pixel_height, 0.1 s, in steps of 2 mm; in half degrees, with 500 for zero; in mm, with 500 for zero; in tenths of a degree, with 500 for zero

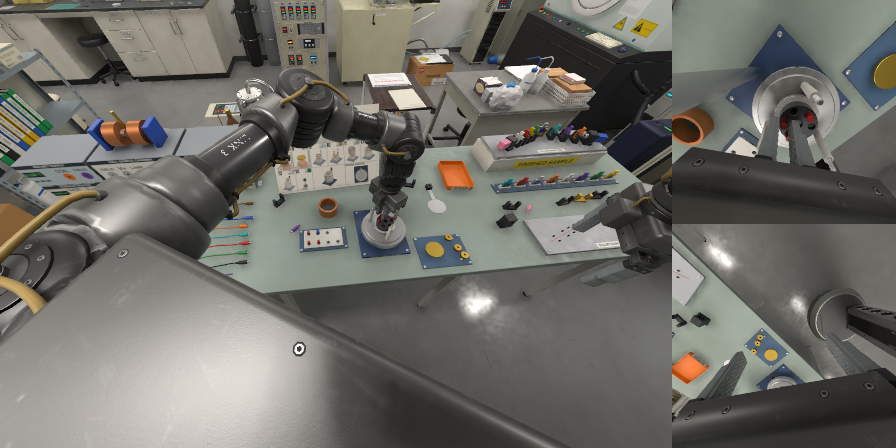R 460 366 191, 0 100 0, -41 0 -91, 110. L 151 586 444, 0 100 0, 57 0 -82, 15. Base. Camera 1548, 0 82 57, 100 0 0

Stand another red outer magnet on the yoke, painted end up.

R587250591 L383207496500500500500 B500500500
